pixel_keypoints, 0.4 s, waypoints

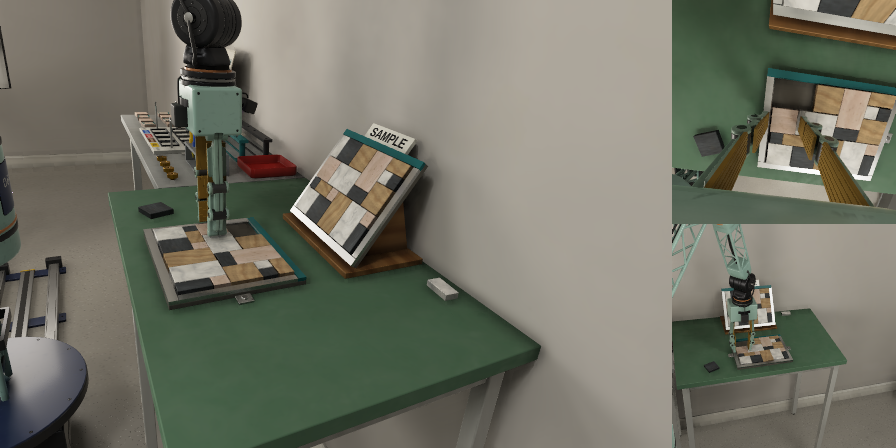R -233 -16 868, -8 92 38, 47 37 -80, 60. Base. Camera 384, 8 -92 -38

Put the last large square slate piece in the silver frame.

R367378504363461502375482505 B500500500
